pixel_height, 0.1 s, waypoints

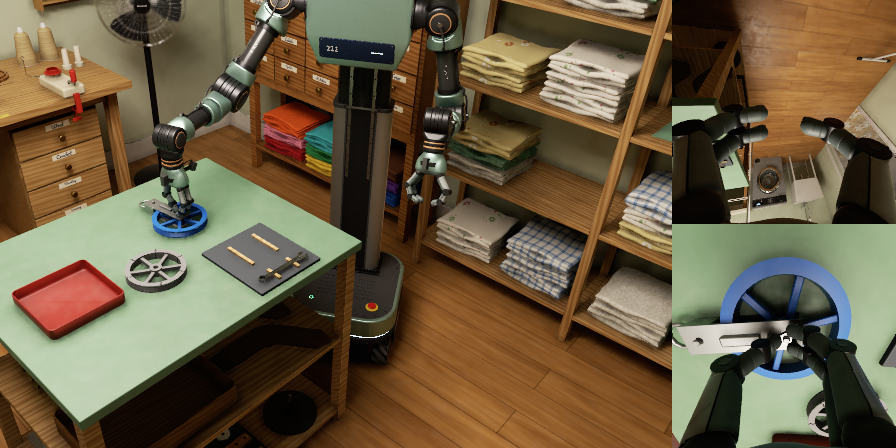R -424 1035 1588, 0 100 1, 83 0 -56, 5, tips 0 -11 146, 12 10 147, -12 10 147. L 288 950 1522, -8 93 -37, 79 -17 -59, 32, tips 0 25 129, 12 -24 131, -12 -24 130. Base. Camera 1087, 2 56 83, 100 -4 0

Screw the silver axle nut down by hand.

R177208052499505501495t500501500i500495500m500494500 L425204137500500500501t500500500i500499500m500499500 B500500500
